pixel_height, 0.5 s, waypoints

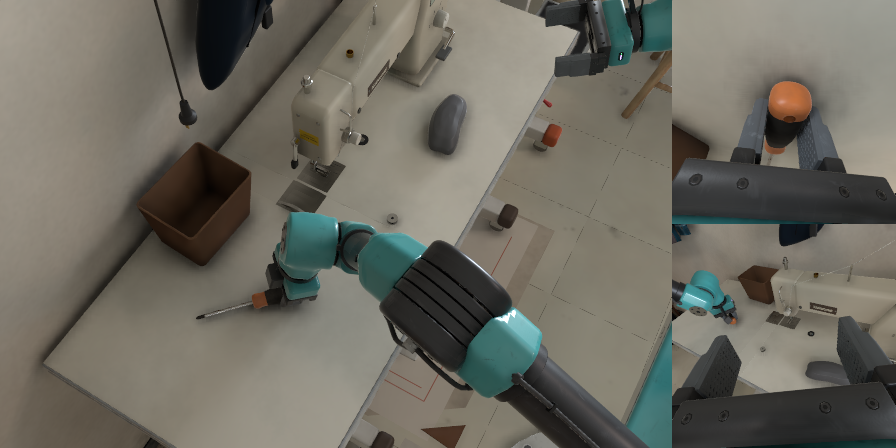R 344 856 861, -98 19 1, 0 -5 100, 94. L -94 1177 583, -22 98 4, 29 10 -95, 31. Camera 1203, -1 85 52, 100 1 0

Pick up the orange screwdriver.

R557040347 L288279064495514503469
